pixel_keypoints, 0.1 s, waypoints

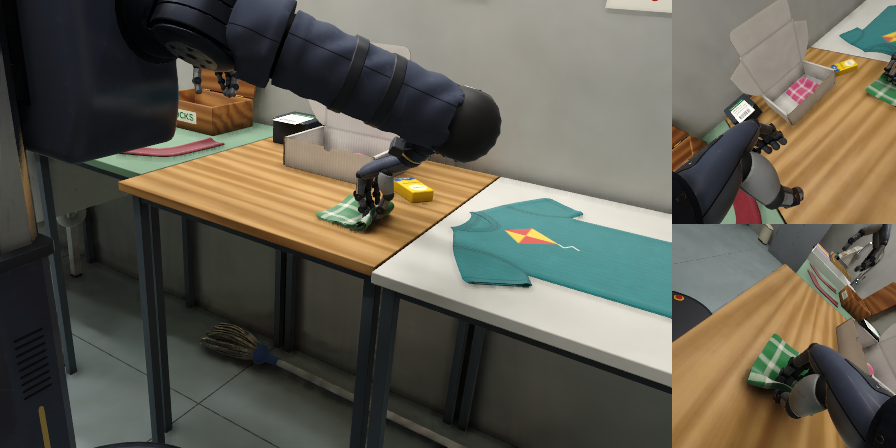R 72 -21 1154, -6 92 38, -82 -27 51, 8, tips 15 36 123, 21 58 126, 4 61 126, -13 61 123, -29 62 110. L -274 -306 1331, -2 99 12, -78 6 -62, 66, tips 15 -6 124, 21 -87 125, 4 -87 125, -12 -88 122, -28 -90 109. Base. Camera 445, 6 -92 -39

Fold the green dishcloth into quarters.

R541397499548490492524478505t500485501i500515499m500512500r501512499l502512499 L379218500363297502395301498t500500500i500500500m500500500r500500500l500500500 B500500500
